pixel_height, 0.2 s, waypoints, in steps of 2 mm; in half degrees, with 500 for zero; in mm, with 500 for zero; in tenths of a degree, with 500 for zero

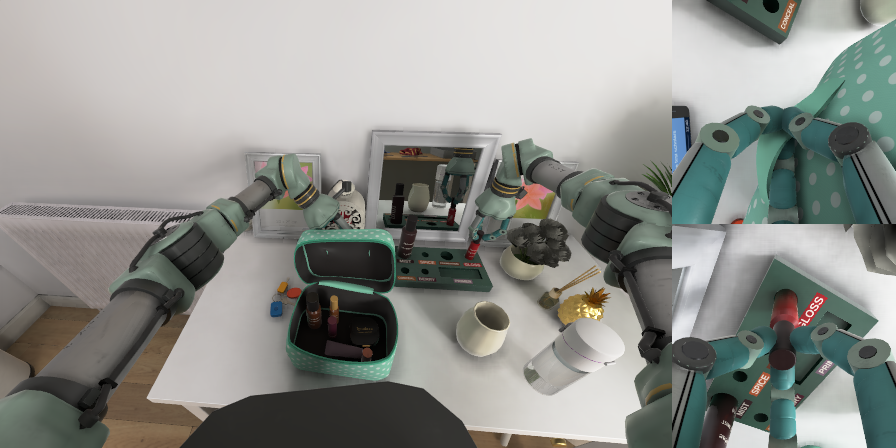R 412 515 546, 0 100 2, -8 2 -100, 13, tips 0 -14 146, 12 7 146, -13 6 146. L 33 482 481, 62 76 -17, 60 -61 -51, 0, tips 0 5 148, 5 -4 148, -9 -7 149. Base. Camera 1390, 0 66 75, 100 0 0

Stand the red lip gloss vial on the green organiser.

R479235434500500500487t500516492i481489488m519488487 L348241454500500500544t500470479i465521467m536522468 B500500500
